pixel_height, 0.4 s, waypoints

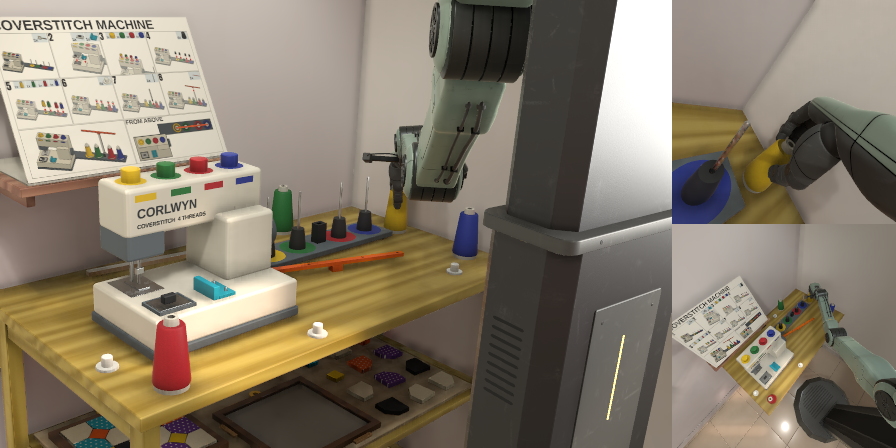R 185 519 1852, 3 94 34, 8 -34 94, 39, tips 20 23 149, 31 81 150, 8 82 149, -13 49 74. Base. Camera 615, 2 31 95, 100 -6 0

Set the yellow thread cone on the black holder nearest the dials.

R397190104500500500485t501512498i499494499m500493498r500501496 B500500500
